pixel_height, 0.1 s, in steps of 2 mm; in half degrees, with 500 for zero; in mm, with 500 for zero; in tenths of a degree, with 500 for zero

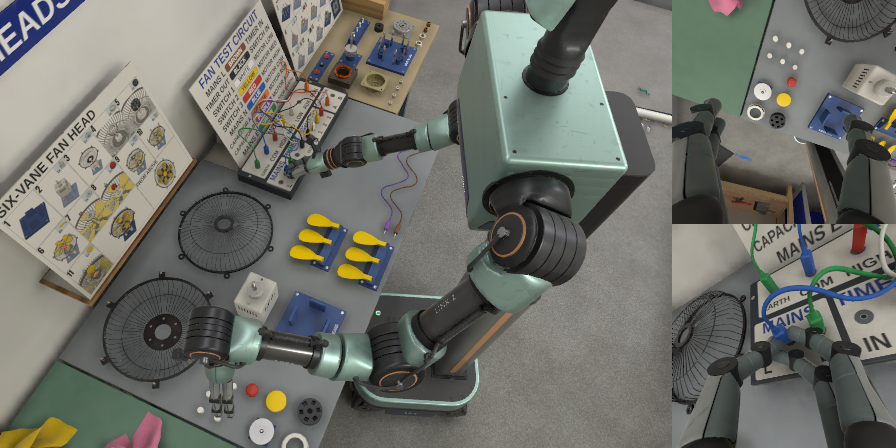R -84 1216 902, -78 61 14, 45 39 81, 0, tips 0 -10 144, 12 11 146, -12 -8 140. L -161 991 248, 0 100 0, 5 0 100, 126, tips 0 75 145, 12 -74 147, -12 -74 147. Base. Camera 2070, 4 86 51, 100 -5 0

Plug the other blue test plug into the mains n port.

R290171426499500497500t500498500i500502500m500502500 L229371539500500500500 B500500500
